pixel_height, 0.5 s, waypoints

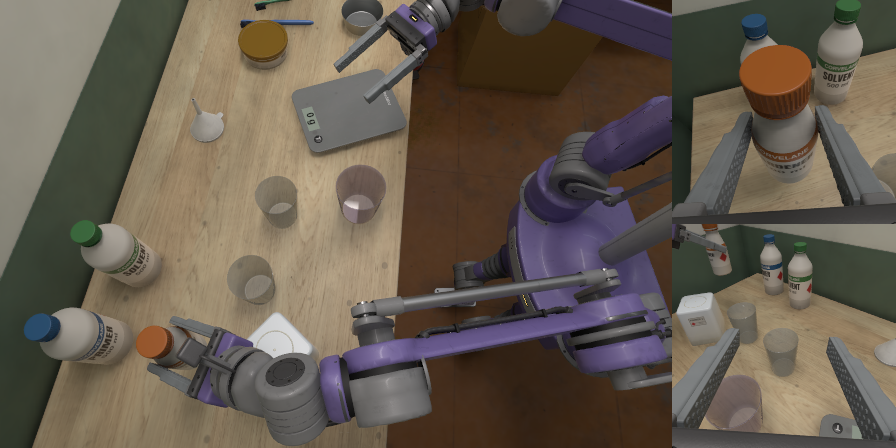R 32 556 482, -77 33 -55, -53 14 83, 80. L -237 605 56, -80 53 27, 32 0 95, 56. Camera 846, 0 93 37, 100 0 0

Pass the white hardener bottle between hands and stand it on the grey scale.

R364067268510501495500 L226237267500531500497
